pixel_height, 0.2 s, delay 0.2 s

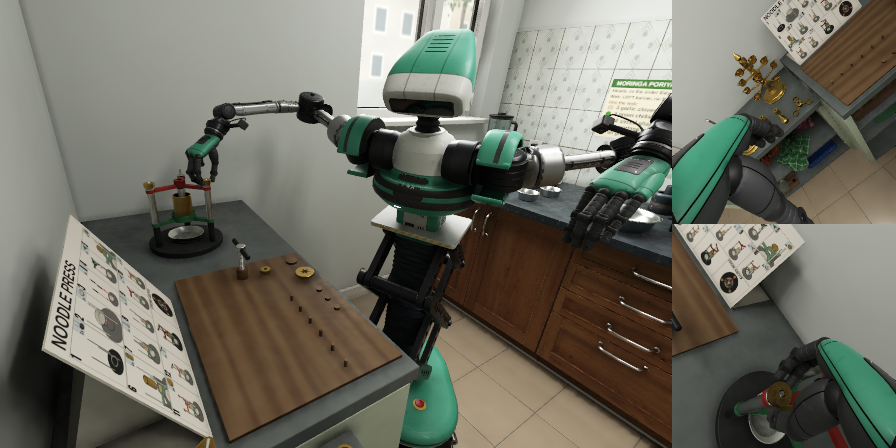R -391 306 1020, 0 100 0, -52 0 -85, 30, tips 14 24 124, 24 70 125, 6 68 125, -10 41 57, -22 41 52. L 447 217 520, -1 100 -1, 90 1 43, 96, tips 15 12 123, 21 -106 124, 4 -106 125, -13 -107 122, -28 -104 102. Base. Camera 539, 2 39 92, 100 -5 0

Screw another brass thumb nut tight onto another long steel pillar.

R205179233501402501495t501505500i499495500m501496501r500500509l501498508 L592232321 B500500500
